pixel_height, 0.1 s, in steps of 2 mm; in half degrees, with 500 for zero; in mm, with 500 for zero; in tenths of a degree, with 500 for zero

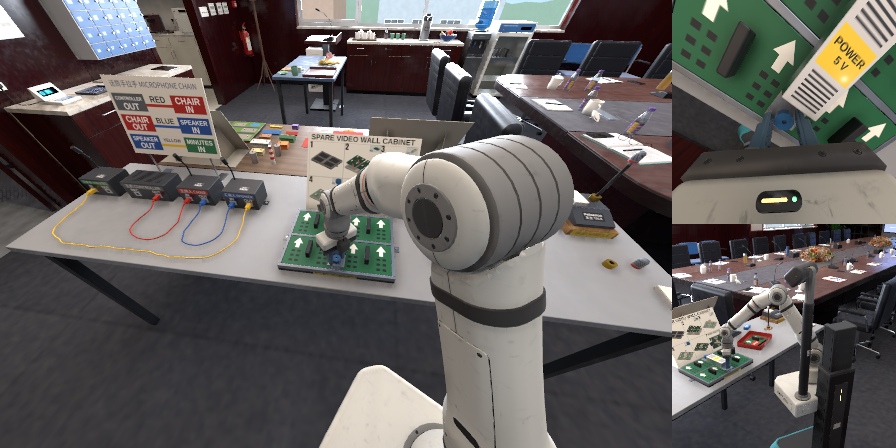R 0 576 417, -1 100 0, 83 1 56, 32. Base. Camera 1428, 0 71 70, 100 0 0

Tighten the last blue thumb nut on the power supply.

R335257426501445500500 B500500500
